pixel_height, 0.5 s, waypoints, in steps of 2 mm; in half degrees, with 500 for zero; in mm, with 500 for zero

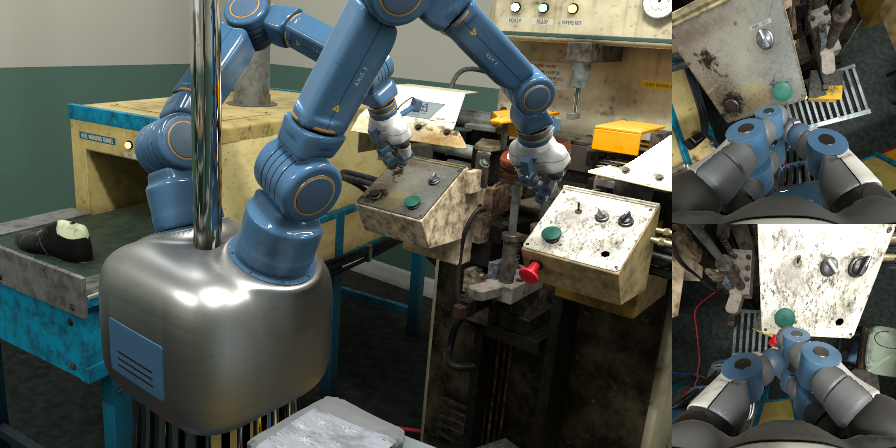R 399 285 1248, 34 86 38, 74 0 -67, 0, tips 0 -4 113, 18 2 117, -19 2 116. L 146 281 1461, 34 86 38, 56 13 -82, 0, tips 0 8 116, 16 -6 118, -17 -5 118. Camera 1374, 1 29 96, 100 -4 0

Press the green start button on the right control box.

R542184547500500500500t500499501i497500501m503501501 L397157546t500501500i499499501m501500500
